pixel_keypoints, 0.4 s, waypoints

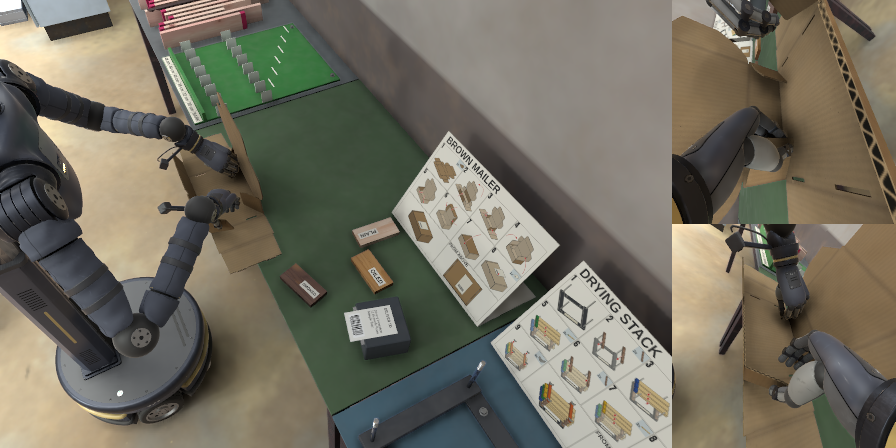R -325 -21 1370, 2 51 86, 7 -86 51, 39, tips 15 18 125, 21 71 125, 4 72 125, -12 73 121, -28 74 110. L -335 -165 1541, 36 24 90, -76 -48 43, 0, tips 19 -46 121, 18 -57 126, 2 -50 124, -12 -47 119, -24 -47 108. Base. Camera 1933, 0 -61 -79

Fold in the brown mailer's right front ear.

R374431531383484524381457528t500500500i500501500m500500500r500500500l500501500 L374407512394425512398429512t502467479i501526488m502509494r500500500l496498501 B500500500
